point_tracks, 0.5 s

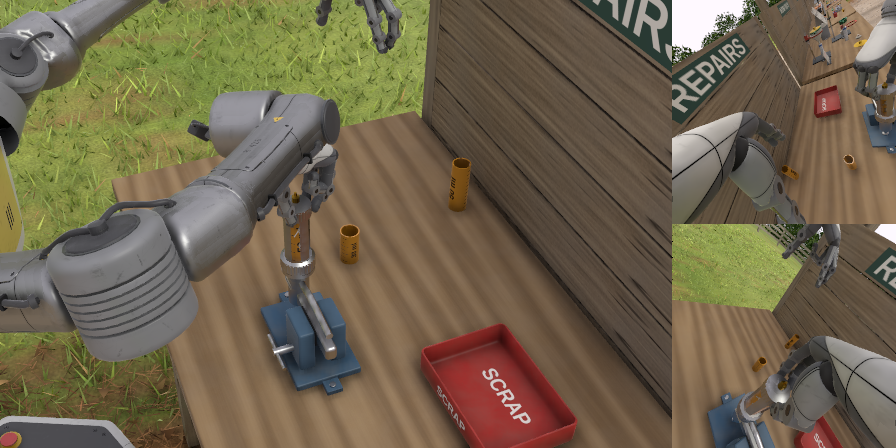R -48 -23 1253, 1 76 65, 58 -54 61, 29, tips 15 27 133, 27 76 136, 6 69 134, -12 46 60. L 24 -295 1394, 0 76 65, -82 -37 43, 104, tips 9 10 133, 26 -112 135, 6 -113 135, -11 -44 71. Base. Camera 1036, 0 -76 -65
0: (296.2, 134.4, 1.175)
1: (289.0, 216.0, 1.238)
2: (310.5, 197.0, 1.268)
3: (0.015, 0.027, 0.133)
4: (0.027, 0.076, 0.136)
5: (0.006, 0.069, 0.134)
6: (-0.012, 0.046, 0.060)
10: (351.5, -45.1, 1.317)
11: (317.6, 18.8, 1.421)
12: (384.9, 41.3, 1.368)
13: (0.009, 0.010, 0.133)
14: (0.026, -0.112, 0.135)
15: (0.006, -0.113, 0.135)
16: (-0.011, -0.044, 0.071)
base: (0.000, 0.000, 0.000)

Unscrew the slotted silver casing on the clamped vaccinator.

0: (296.5, 134.4, 1.175)
1: (292.7, 212.9, 1.242)
2: (307.4, 199.9, 1.263)
3: (0.019, 0.062, 0.119)
4: (0.023, 0.054, 0.129)
5: (0.006, 0.057, 0.128)
10: (351.8, -44.9, 1.317)
11: (317.8, 18.9, 1.422)
12: (385.1, 41.5, 1.368)
16: (-0.011, -0.044, 0.072)
